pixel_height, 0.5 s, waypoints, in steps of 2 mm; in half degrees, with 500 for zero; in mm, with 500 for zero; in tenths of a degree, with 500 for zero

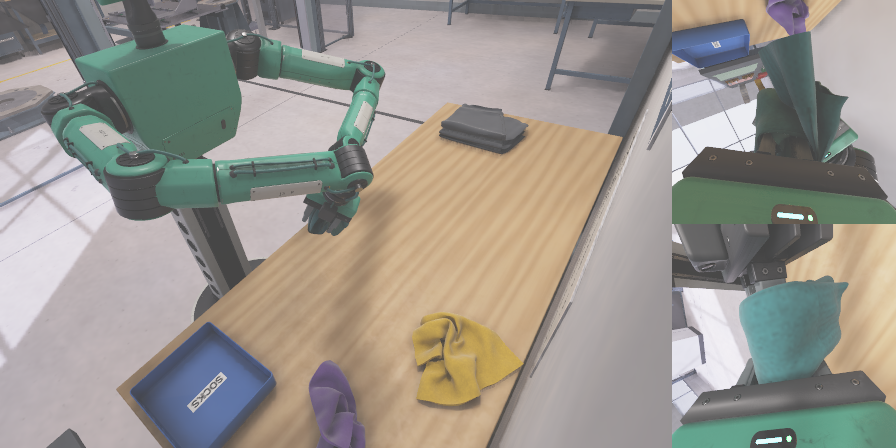R -101 575 654, -44 86 27, 85 49 -17, 53. L -88 548 672, -28 13 -95, 82 -49 -30, 18. Base. Camera 1646, -7 67 74, 99 10 0

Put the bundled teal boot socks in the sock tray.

R316220536499500500484 L322207549500500500497 B500500500
